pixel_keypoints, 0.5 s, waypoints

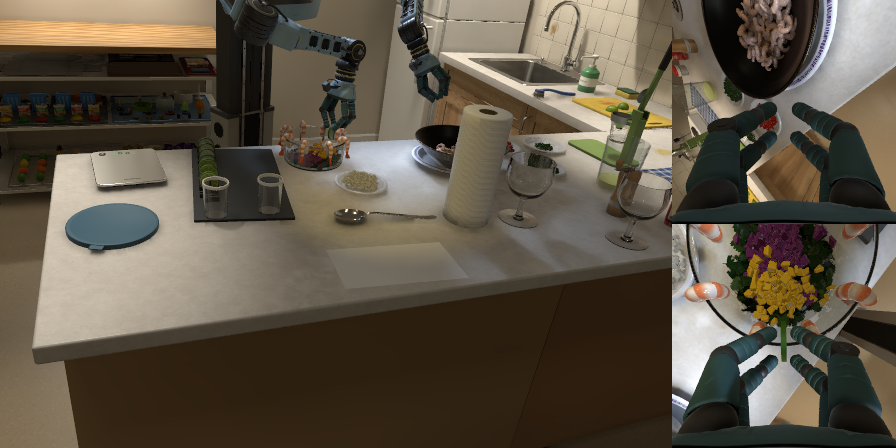R -3 -297 1748, -21 92 34, -78 -36 52, 13, tips 18 -15 131, 19 15 131, -19 15 132, -19 -15 131. L 330 -415 1880, 41 90 13, -71 23 66, 15, tips 19 16 131, 19 -15 131, -19 -16 131, -19 15 131. Base. Camera 1570, 9 -88 -47

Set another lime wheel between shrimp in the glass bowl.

R500281471492343472488337482t500500500i500500500m500500499r500500500 L586255500t500500500i500500500m500500500r500500500 B500500500
